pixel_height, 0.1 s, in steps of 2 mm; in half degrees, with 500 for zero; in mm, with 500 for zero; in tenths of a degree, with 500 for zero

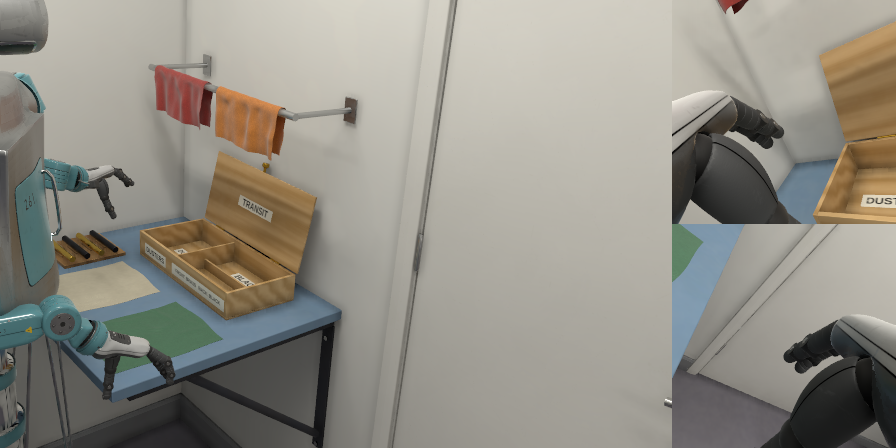R -314 823 1185, 16 99 7, 90 -17 39, 96, tips 15 -12 123, 21 106 124, 4 106 125. L -510 663 1782, 44 82 38, -13 47 -87, 96, tips 15 12 123, 21 -106 124, 4 -107 125. Base. Camera 1675, 3 36 93, 100 -9 0

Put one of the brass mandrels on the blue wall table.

R134386426500504500500 L120197506t500500500i500500500m500499500 B500500517
